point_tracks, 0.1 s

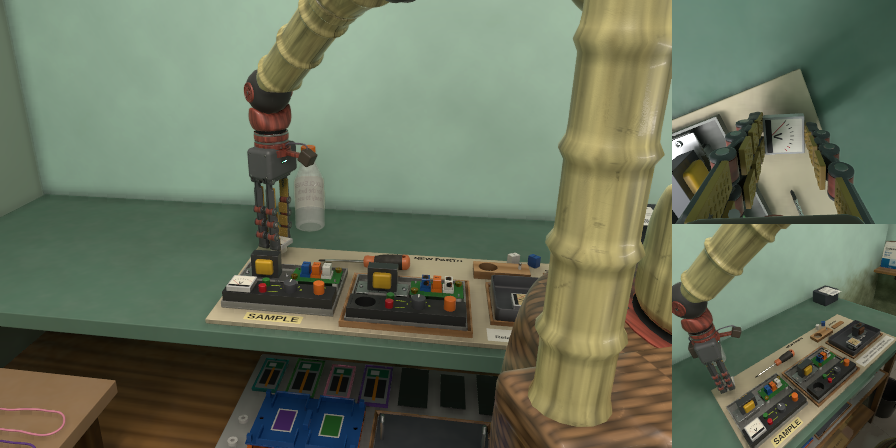R -115 20 1140, 2 93 37, 49 -33 81, 39. Base. Camera 1375, -1 -93 -37
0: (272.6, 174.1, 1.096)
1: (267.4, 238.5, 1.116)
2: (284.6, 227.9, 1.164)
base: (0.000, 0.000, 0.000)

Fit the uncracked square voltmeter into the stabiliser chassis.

0: (276.9, 160.1, 1.070)
1: (277.2, 222.9, 1.106)
2: (283.0, 219.3, 1.123)
